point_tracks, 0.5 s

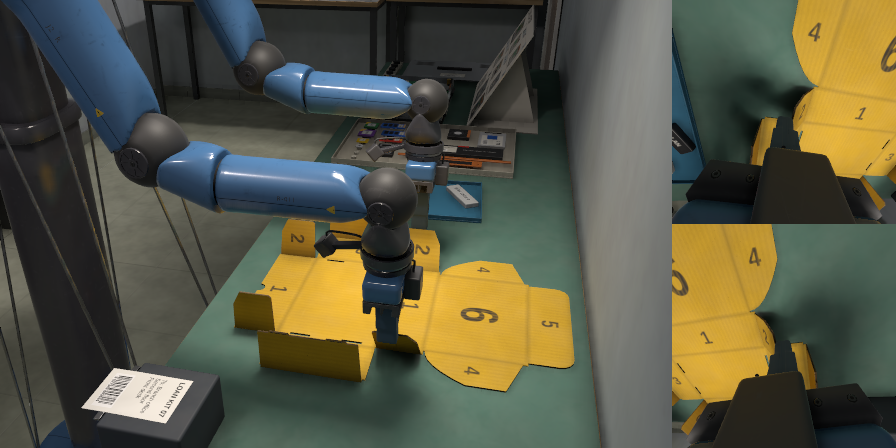R 73 153 949, 5 83 56, -24 55 -80, 0. L 154 -4 1241, 0 93 37, -24 36 -90, 0. Base. Camera 657, -2 -88 -47
0: (386.1, 264.3, 0.882)
1: (387.7, 326.9, 0.957)
2: (385.2, 336.6, 0.942)
10: (422.1, 158.1, 1.196)
11: (417.9, 222.8, 1.232)
12: (419.3, 218.9, 1.250)
base: (0.000, 0.000, 0.000)

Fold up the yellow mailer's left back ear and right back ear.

0: (390.3, 253.9, 0.909)
1: (394.4, 300.3, 1.003)
2: (392.2, 311.2, 0.990)
10: (420.1, 165.4, 1.170)
11: (413.9, 234.2, 1.179)
12: (415.3, 232.5, 1.198)
